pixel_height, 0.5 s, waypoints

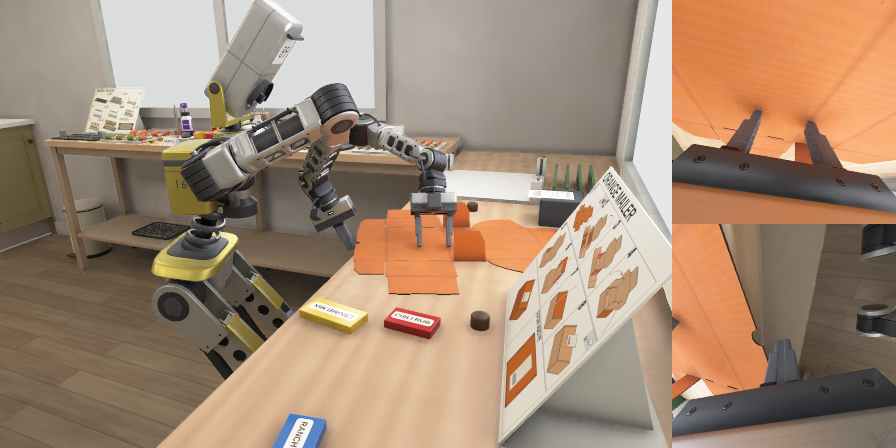R 17 478 1203, 42 91 -4, -90 42 9, 0. L 225 447 1121, -4 86 -50, 100 0 -9, 60. Base. Camera 466, -1 33 94, 100 4 0

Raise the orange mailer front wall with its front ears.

R365221050500500500501 L433245006501500500500
